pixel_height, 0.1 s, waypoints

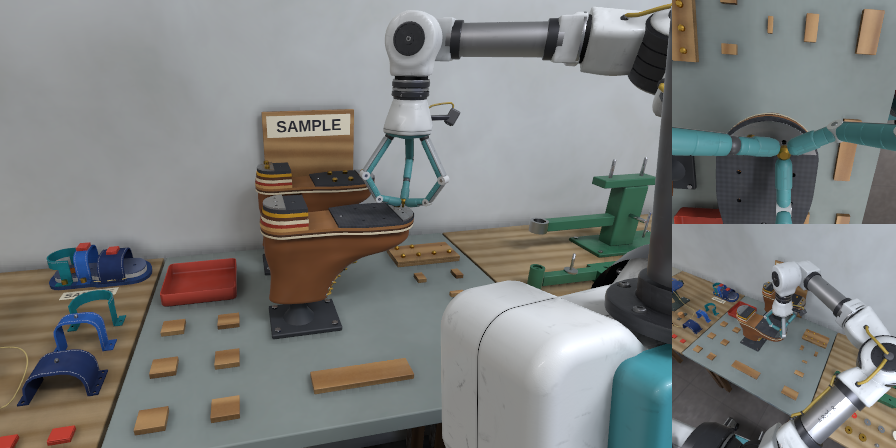R 119 277 717, 0 100 0, -24 0 -97, 9, tips 0 -11 167, 9 5 167, -10 5 167. Base. Camera 485, 0 38 93, 100 0 0

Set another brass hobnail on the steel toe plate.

R402218201500500500491t500502500i497498499m503499499 B500501500
